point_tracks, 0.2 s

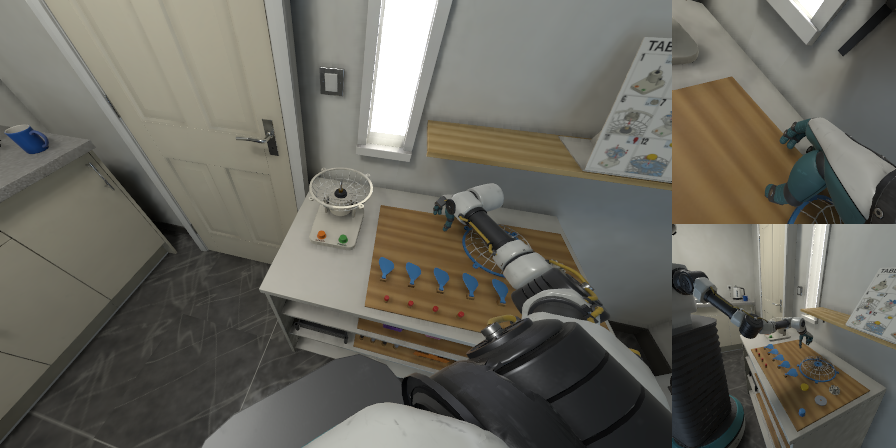R 379 -16 864, -1 67 74, -4 -74 67, 64, tips 15 7 124, 24 86 125, 7 86 125, -10 40 66, -21 39 59. Base. Head -26 47. Camera 705, 1 -67 -74
0: (453.0, 193.1, 0.775)
1: (444.7, 227.4, 0.836)
2: (436.8, 210.3, 0.892)
3: (0.015, 0.007, 0.124)
4: (0.024, 0.086, 0.125)
5: (0.007, 0.086, 0.125)
6: (-0.010, 0.040, 0.066)
7: (-0.021, 0.039, 0.059)
base: (0.000, 0.000, 0.000)
head: (-0.455, 0.822)

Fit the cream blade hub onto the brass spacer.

0: (452.9, 193.2, 0.775)
1: (444.5, 227.4, 0.836)
2: (436.7, 210.3, 0.892)
3: (0.015, 0.007, 0.125)
4: (0.023, 0.087, 0.125)
5: (0.006, 0.086, 0.125)
base: (-0.016, -0.028, -0.048)
